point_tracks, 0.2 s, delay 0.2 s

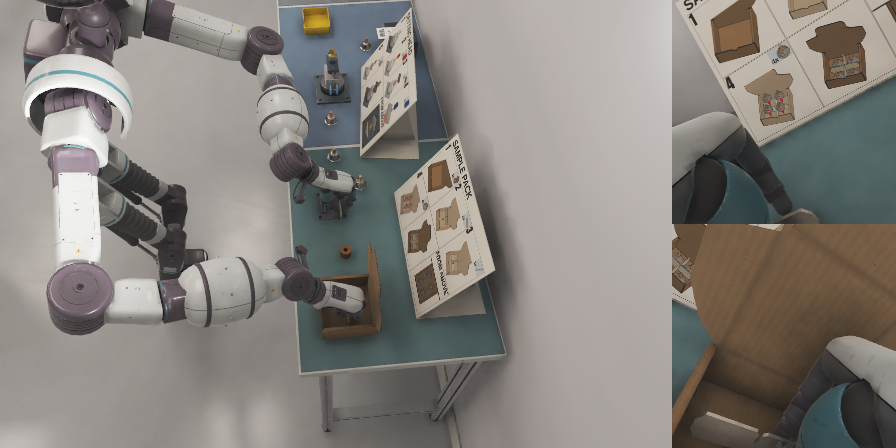R 32 236 1445, 7 54 84, 99 6 -13, 0, tips 21 47 153, 25 65 155, 9 56 78. L 13 -55 1632, 8 53 84, -97 23 -5, 2, tips 22 -42 153, 24 -75 155, 8 -54 93. Base. Camera 1393, 0 -54 -84
0: (344.5, 292.5, 1.344)
1: (343.4, 311.8, 1.446)
2: (350.9, 312.4, 1.443)
3: (0.021, 0.047, 0.153)
4: (0.025, 0.065, 0.155)
5: (0.009, 0.056, 0.078)
10: (336.1, 180.5, 1.531)
11: (335.9, 205.3, 1.632)
12: (343.1, 203.6, 1.633)
13: (0.022, -0.042, 0.153)
14: (0.024, -0.075, 0.155)
15: (0.008, -0.054, 0.093)
base: (0.000, 0.000, 0.000)

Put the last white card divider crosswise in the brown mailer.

0: (344.6, 293.6, 1.349)
1: (343.5, 312.8, 1.451)
2: (350.9, 313.4, 1.449)
3: (0.021, 0.046, 0.153)
4: (0.025, 0.066, 0.155)
10: (336.0, 180.9, 1.533)
11: (336.0, 205.6, 1.634)
12: (342.5, 204.1, 1.635)
13: (0.021, -0.047, 0.153)
14: (0.024, -0.069, 0.155)
